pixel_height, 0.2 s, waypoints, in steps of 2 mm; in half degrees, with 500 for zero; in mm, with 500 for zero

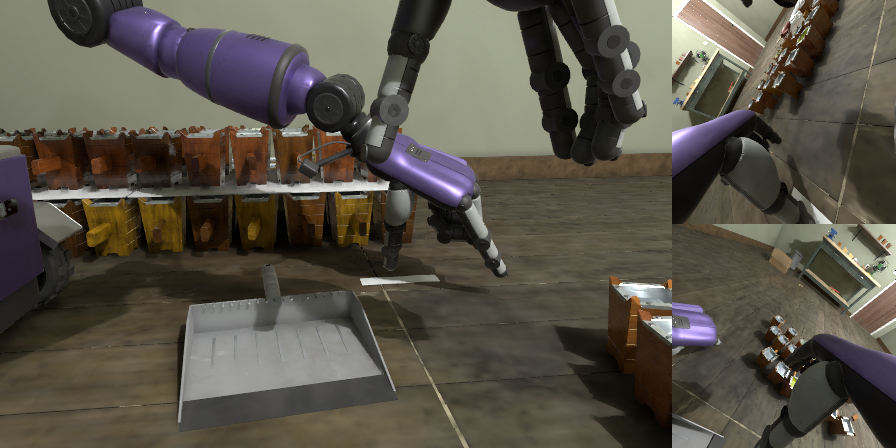R 140 38 466, 0 100 0, 99 0 11, 168, tips 26 -18 216, 37 182 218, 7 183 219, -22 184 213, -49 181 180. L 188 279 787, 22 94 26, -89 8 45, 118, tips 29 17 217, 26 -180 218, 11 -76 130, -18 -70 116, -37 -68 105. Camera 333, 0 25 97, 100 1 0

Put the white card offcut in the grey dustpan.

R477139147500500500500 L430260026491484503502t498501499i500497499m500500500r500500500l501500500
